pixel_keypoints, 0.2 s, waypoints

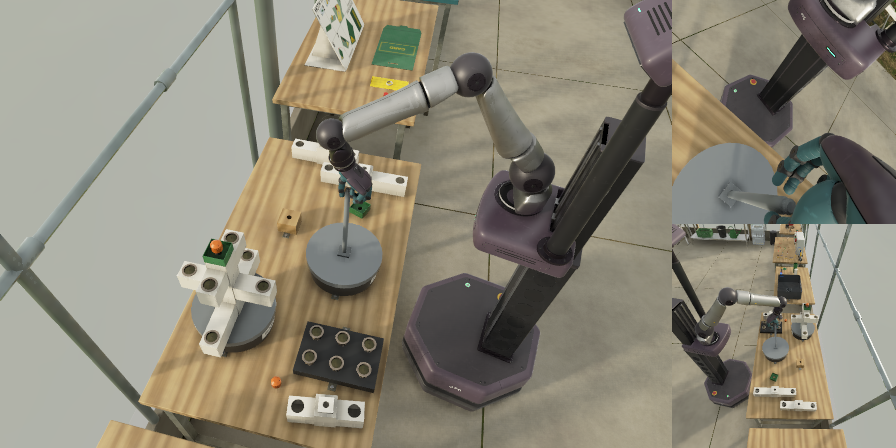R 39 -80 1341, -29 57 77, 95 28 15, 25, tips 15 27 124, 24 66 125, 6 66 125, -10 41 66, -21 39 59. Base. Camera 1359, 2 -63 -78

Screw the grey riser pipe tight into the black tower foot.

R527415500506454500519459499t499503500i500499500m500499500r500500500l500500499 B500500500
